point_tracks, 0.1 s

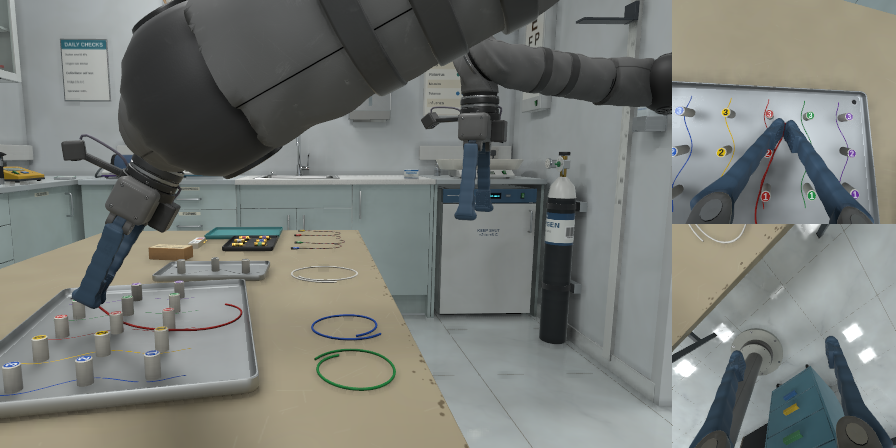R 244 -26 850, 0 99 14, 48 -12 87, 124. L -310 88 614, -49 87 8, -10 -14 99, 1. Camera 1022, 0 -99 -14
0: (477.1, 138.6, 0.834)
1: (464.2, 212.3, 0.788)
2: (483.0, 204.3, 0.913)
10: (133.7, 210.4, 0.605)
11: (93.2, 290.5, 0.624)
12: (86.5, 295.1, 0.604)

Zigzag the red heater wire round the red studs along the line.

0: (477.2, 138.6, 0.833)
1: (464.2, 212.3, 0.788)
2: (483.0, 204.3, 0.913)
10: (113.6, 213.8, 0.571)
11: (71.0, 298.6, 0.589)
12: (63.3, 304.0, 0.568)
